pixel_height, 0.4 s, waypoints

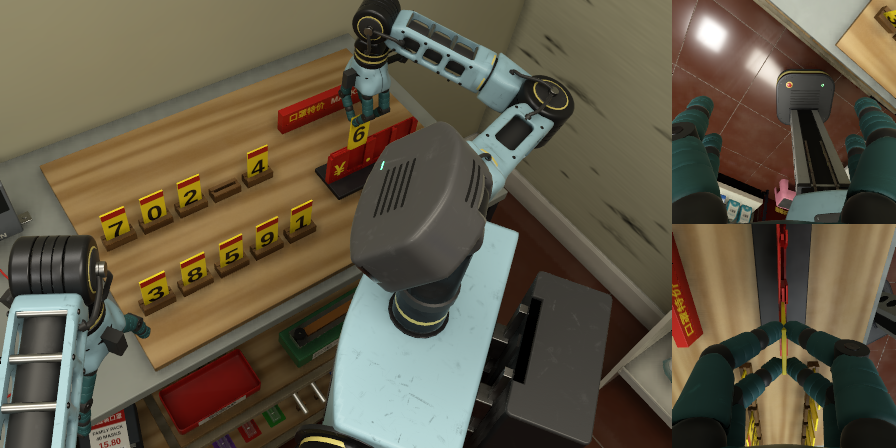R 132 925 944, 1 100 -1, 57 -2 -82, 0, tips 19 -7 130, 19 7 131, -19 7 131, -19 -7 131. L -209 782 344, 0 100 0, 35 0 94, 112, tips 19 66 131, 19 -66 131, -19 -66 131, -19 66 131. Base. Camera 1115, 7 80 59, 100 -9 0

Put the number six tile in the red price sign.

R359128150501499501500t500514493i500478486m500477486r500523487 L099370333500500500500 B500500500
